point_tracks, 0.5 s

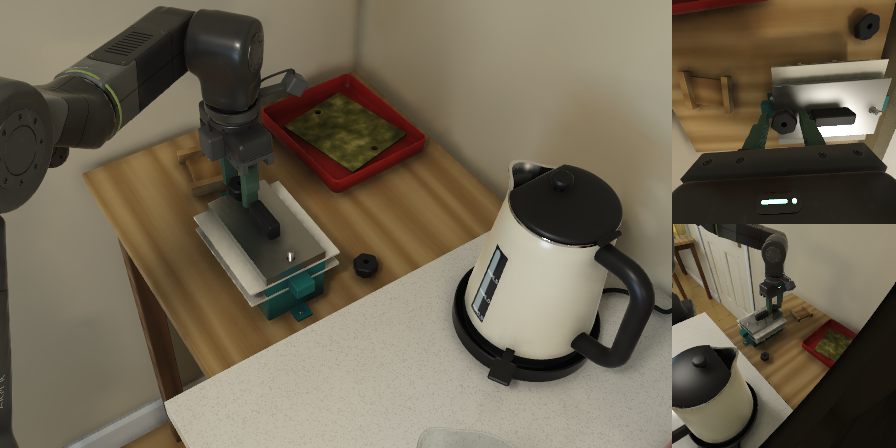R -131 -51 1035, -3 69 73, 57 61 -55, 43. Camera 838, 3 -68 -73
0: (233.2, 116.6, 0.947)
1: (227.9, 172.4, 1.052)
2: (250.9, 199.2, 1.017)

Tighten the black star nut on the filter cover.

0: (232.7, 117.3, 0.947)
1: (225.4, 179.3, 1.042)
2: (252.6, 192.2, 1.027)
